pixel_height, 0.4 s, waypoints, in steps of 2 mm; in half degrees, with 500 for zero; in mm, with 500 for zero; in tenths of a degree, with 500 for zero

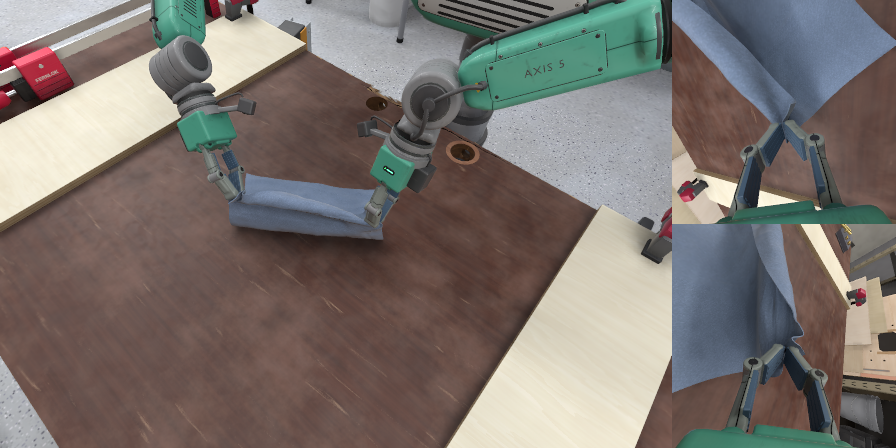R -161 522 424, 38 61 -69, -41 -56 -72, 3. L 74 523 374, -27 94 -23, 60 34 73, 3. Base. Camera 1386, 2 82 57, 100 -2 0

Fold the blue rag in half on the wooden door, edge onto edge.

R243176421476465516499 L381202421490542523497 B500500500
